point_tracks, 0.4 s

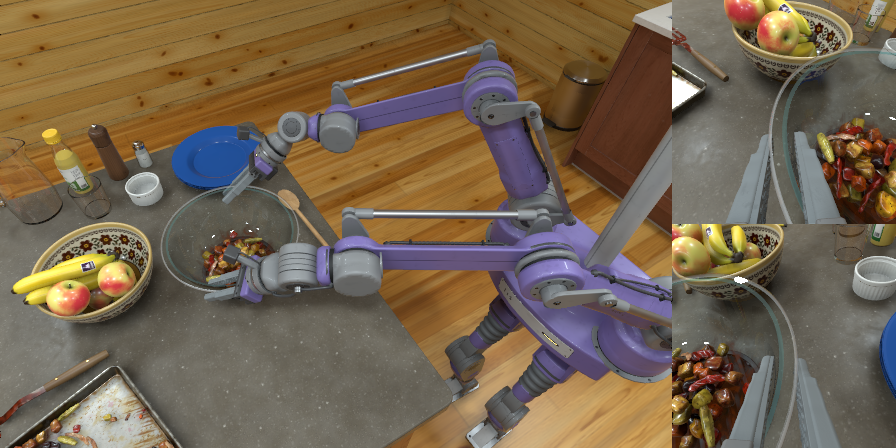R -261 -69 1058, -72 63 30, -17 -58 80, 20. L -249 134 887, -78 25 58, 11 -85 52, 20. Camera 883, -1 -65 -76
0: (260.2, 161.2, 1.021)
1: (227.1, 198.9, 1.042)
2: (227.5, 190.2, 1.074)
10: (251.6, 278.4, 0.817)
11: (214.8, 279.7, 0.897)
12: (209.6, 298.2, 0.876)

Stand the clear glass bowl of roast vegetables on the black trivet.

0: (260.7, 162.7, 1.024)
1: (228.0, 198.1, 1.054)
2: (228.2, 193.5, 1.070)
10: (252.9, 280.5, 0.820)
11: (215.0, 286.2, 0.895)
12: (212.2, 295.4, 0.884)
